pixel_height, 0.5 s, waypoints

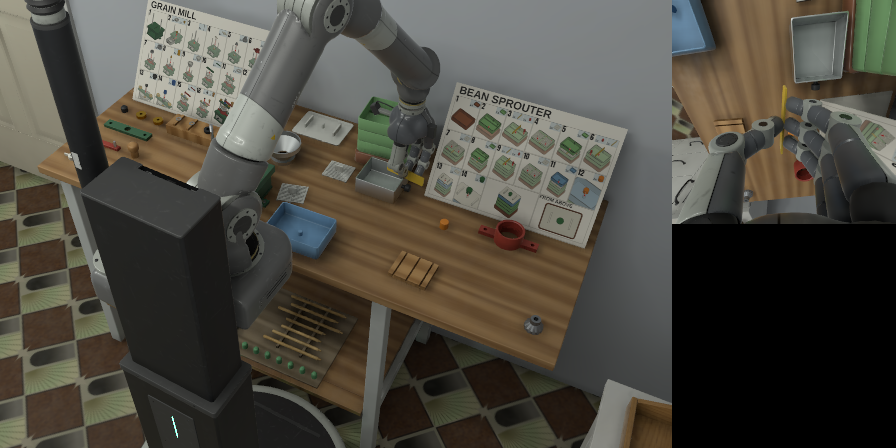R 188 1118 1325, 2 100 2, 59 -3 81, 0, tips 0 -12 175, 30 10 178, 0 10 178, -30 9 178. Base. Camera 1282, 1 70 71, 100 -2 0

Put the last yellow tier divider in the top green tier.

R400129201497417501500t500506497i500496499m500496498r500496499 B500500500
